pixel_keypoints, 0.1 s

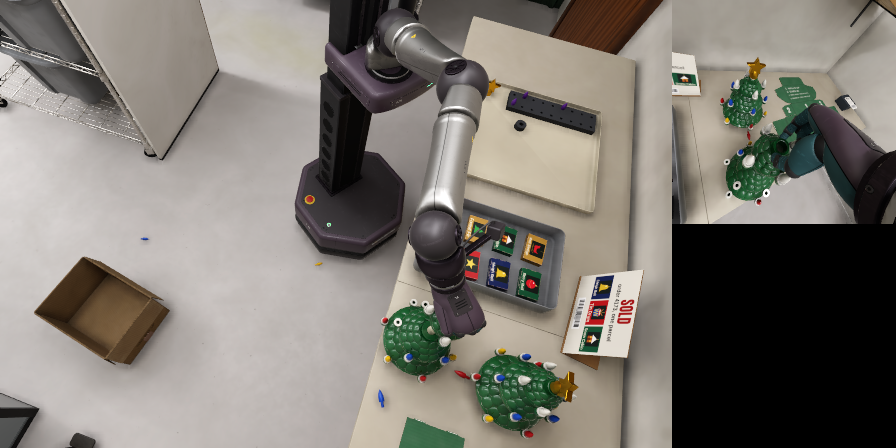R 236 176 778, 11 34 93, 42 83 -35, 14, tips 16 26 124, 15 64 125, 7 45 62, -10 43 56, -22 42 51. Base. Camera 1953, 5 -41 -91

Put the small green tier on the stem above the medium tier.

R625620500612628497617642502t502519495i503481493m500500501r500500500l500500500 B500500500
